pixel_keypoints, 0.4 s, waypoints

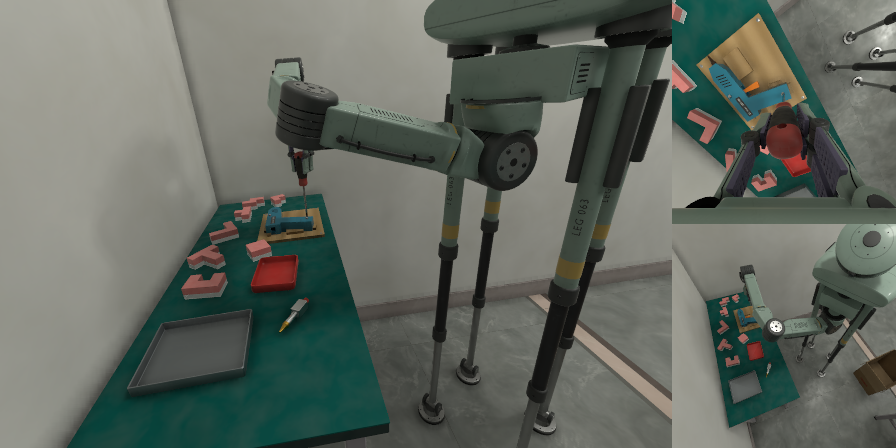R -102 -171 894, 7 91 41, 91 11 -41, 32. Base. Camera 414, -7 -91 -41

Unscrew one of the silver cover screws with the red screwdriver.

R458348498464409508464414488 B500500500
